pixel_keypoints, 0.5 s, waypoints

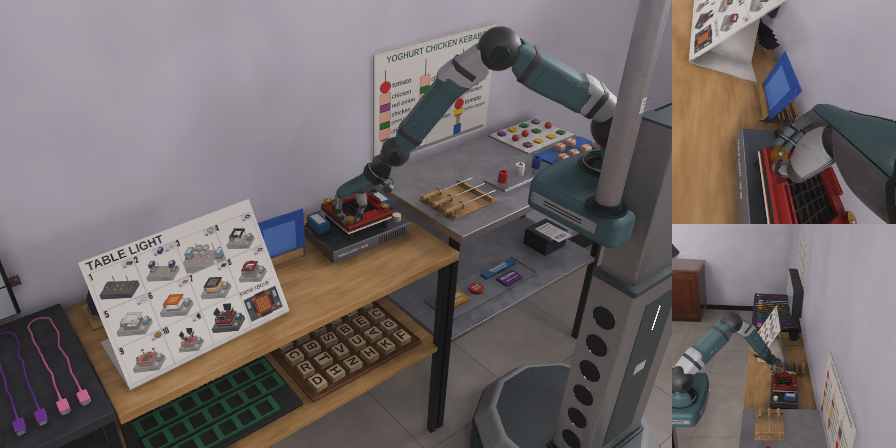R 40 -16 1714, 0 84 55, -99 -9 14, 16, tips 9 32 123, 24 61 125, 7 63 125. Base. Camera 1033, -3 -84 -54

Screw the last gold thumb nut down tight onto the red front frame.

R518430512517492498510489500t513529488i498488496m499486494 B500500500
